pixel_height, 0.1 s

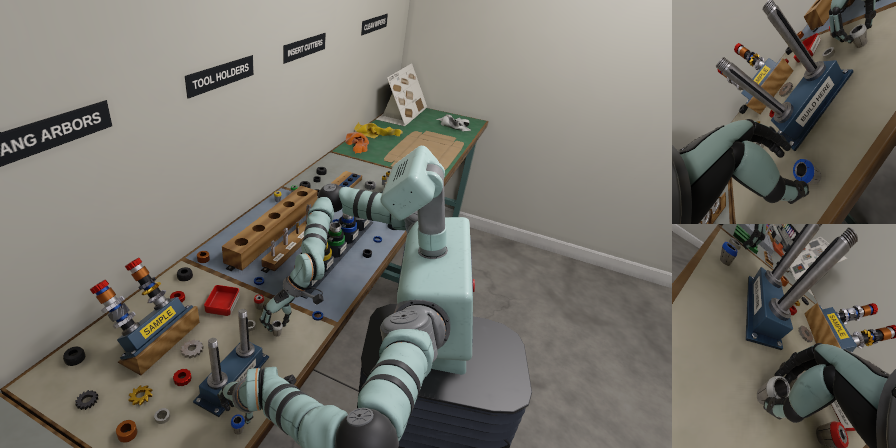R -112 966 944, 0 100 0, -92 0 -38, 25, tips 13 21 104, 20 58 105, 5 59 105. L -165 931 639, 0 100 0, 79 0 -61, 43, tips 13 -11 105, 20 -67 105, 5 -67 105. Base. Camera 1002, 3 55 84, 100 -6 0

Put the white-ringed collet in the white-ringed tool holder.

R276322043500500500485t501515495i499492498m500492497 L238411070t500500500m500500500 B500500500
